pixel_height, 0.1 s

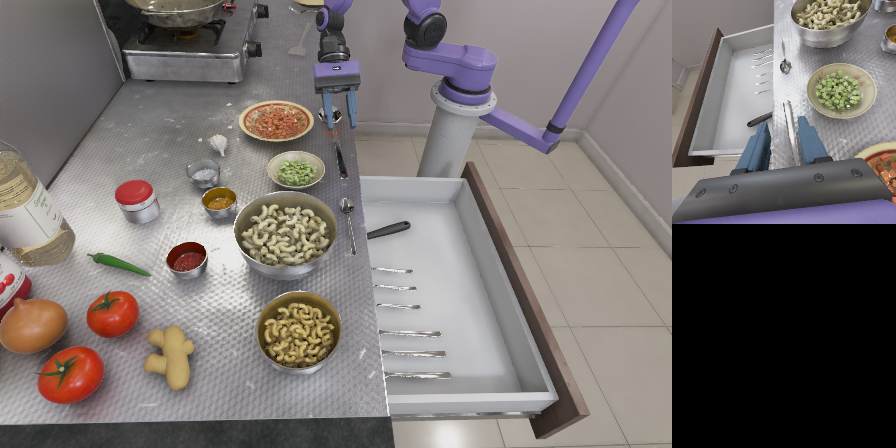R 39 438 704, 16 70 -70, -99 8 -14, 39. Camera 669, 5 73 68, 100 -6 0

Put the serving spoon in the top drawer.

R336119219501499501500
